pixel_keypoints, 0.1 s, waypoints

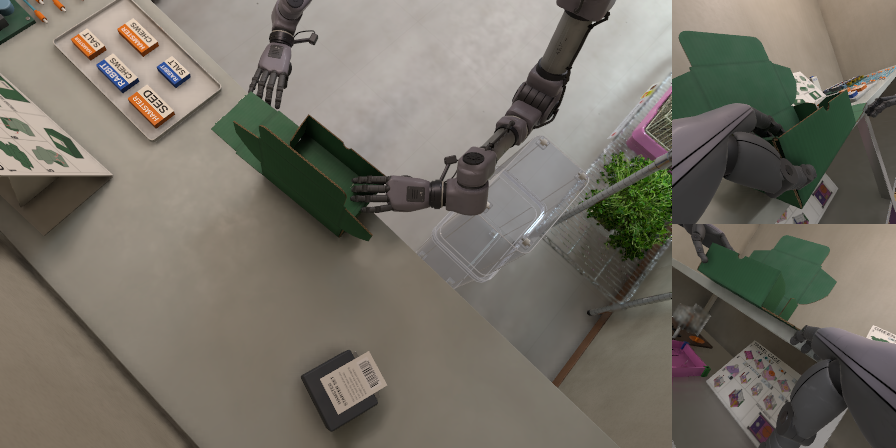R -155 -334 1342, -15 83 54, -10 54 -84, 96, tips 15 -35 109, 29 128 108, 5 129 109, -19 129 106, -44 121 87. L 87 -85 1173, -66 -1 75, 75 5 66, 54, tips 37 -31 124, 25 -100 125, 5 -100 126, -16 -109 118, -42 -110 82. Base. Camera 1961, 13 -30 -95

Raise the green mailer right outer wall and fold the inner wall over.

R428212412429275422433301421t500517512i498479515m500479515r502479515l504482516 L574443508547448510523444506t497506499i500500500m500501500r501507502l500500501 B500500500
